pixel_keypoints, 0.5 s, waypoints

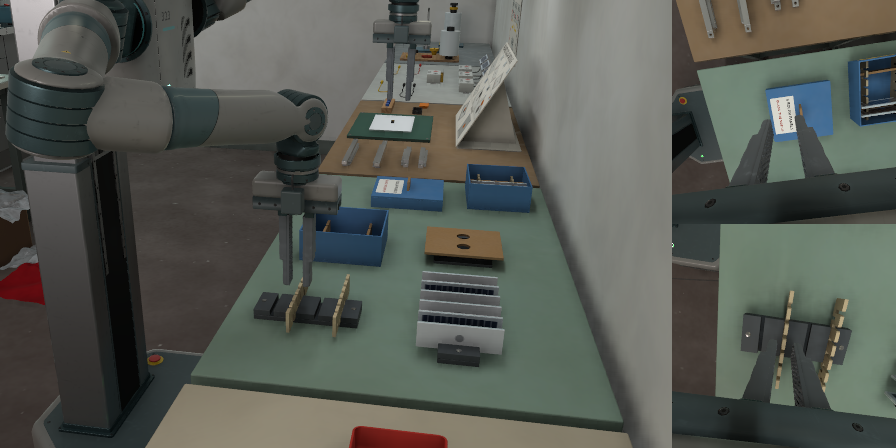R -61 83 1090, -2 93 38, 99 8 -14, 20. L 147 -303 1599, -2 93 37, 99 7 -14, 30. Base. Camera 557, 2 -93 -38

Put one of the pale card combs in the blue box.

R461496512449598512473601512 L564227500 B500500500
